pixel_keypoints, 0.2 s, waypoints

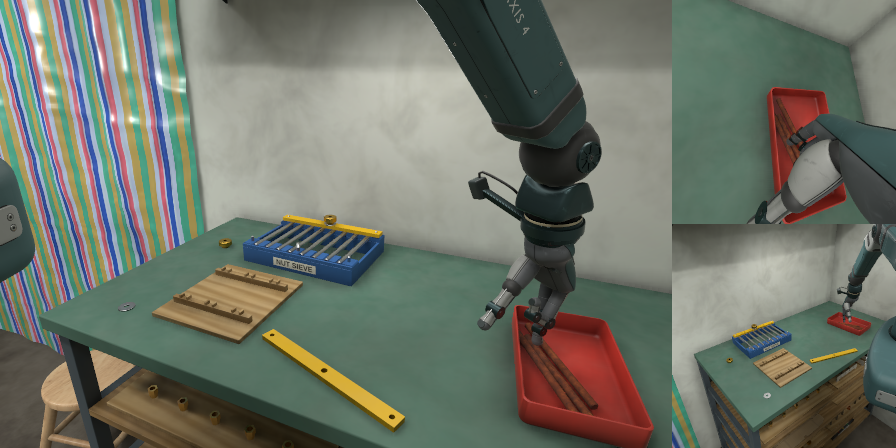R 232 138 535, -43 89 13, 80 31 51, 72, tips 15 -12 123, 15 106 124, 6 44 74. Base. Camera 393, 0 -93 -36

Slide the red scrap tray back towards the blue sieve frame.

R714551516647660513688678517t500500500i500500500m500500500
